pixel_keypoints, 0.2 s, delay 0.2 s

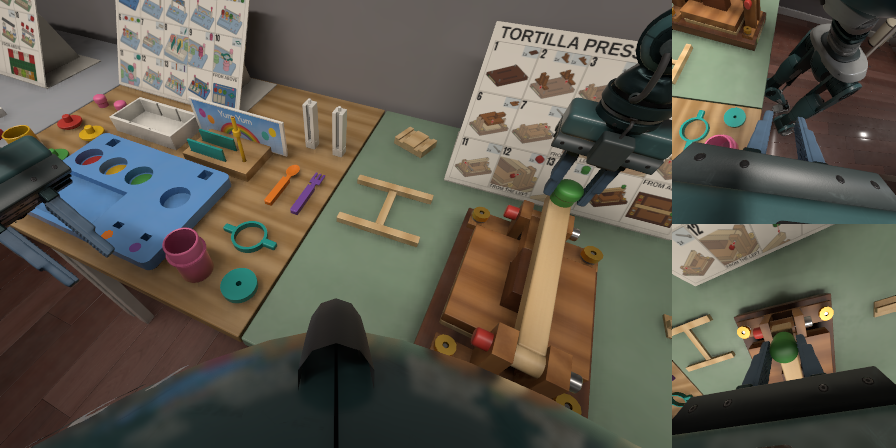R 334 -48 475, 0 62 78, 87 38 -31, 34. L -262 38 343, 64 71 29, -49 67 -56, 31. Base. Head 0 51. Camera 498, 0 -63 -78

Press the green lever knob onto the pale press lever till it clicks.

R788336494722443484738451506 L143423501 B500500500
